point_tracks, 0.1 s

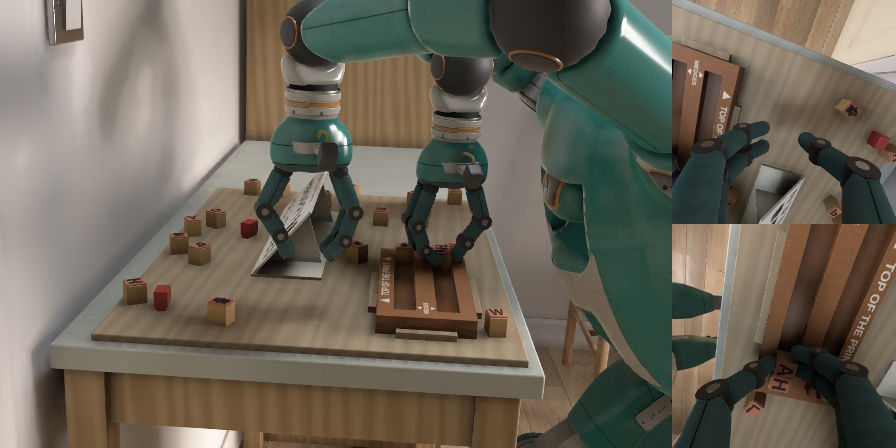R 138 35 1098, -5 96 29, -97 2 -25, 17, tips 0 -17 145, 12 15 146, -12 19 147. L -32 23 973, -4 96 27, -98 2 -22, 31, tips 0 24 145, 12 -23 146, -12 -23 147. Base. Camera 382, 3 -96 -28
0: (452.1, 158.3, 1.063)
1: (456.9, 250.0, 1.102)
2: (429.5, 250.9, 1.093)
3: (0.000, -0.017, 0.145)
4: (0.012, 0.015, 0.146)
5: (-0.012, 0.019, 0.147)
10: (310.7, 138.5, 0.941)
11: (284.9, 244.0, 0.968)
12: (328.9, 243.0, 0.979)
13: (0.000, 0.024, 0.145)
14: (0.012, -0.023, 0.146)
15: (-0.012, -0.023, 0.147)
base: (0.000, 0.000, 0.000)

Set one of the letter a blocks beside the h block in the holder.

0: (452.1, 158.5, 1.062)
1: (451.7, 250.4, 1.100)
2: (435.1, 250.9, 1.094)
3: (0.000, -0.015, 0.144)
4: (0.012, 0.016, 0.145)
5: (-0.012, 0.015, 0.146)
10: (310.4, 138.7, 0.941)
11: (284.6, 244.2, 0.968)
12: (328.6, 243.1, 0.979)
14: (0.012, -0.024, 0.146)
15: (-0.012, -0.024, 0.147)
